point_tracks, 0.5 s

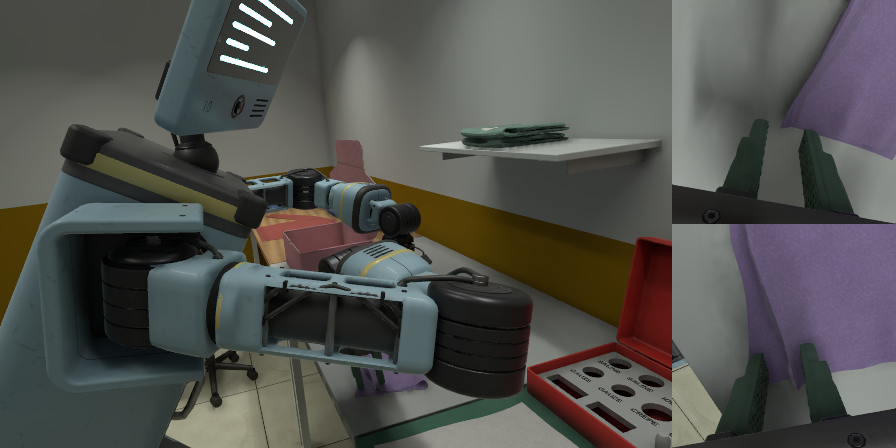R 60 273 749, 21 94 27, 97 -24 8, 26. L 142 194 979, 1 98 21, -96 7 -27, 26. Base. Camera 466, -10 -97 -24
0: (355.5, 318.0, 0.716)
1: (356.3, 381.1, 0.747)
2: (381.5, 374.1, 0.751)
10: (397.7, 257.1, 0.953)
11: (387.2, 308.2, 0.972)
12: (405.5, 305.9, 0.985)
base: (0.000, 0.000, 0.000)

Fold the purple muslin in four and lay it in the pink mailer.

0: (358.6, 307.3, 0.714)
1: (354.9, 371.8, 0.743)
2: (380.5, 366.2, 0.748)
10: (397.3, 255.8, 0.953)
11: (387.1, 307.1, 0.971)
12: (405.3, 304.6, 0.984)
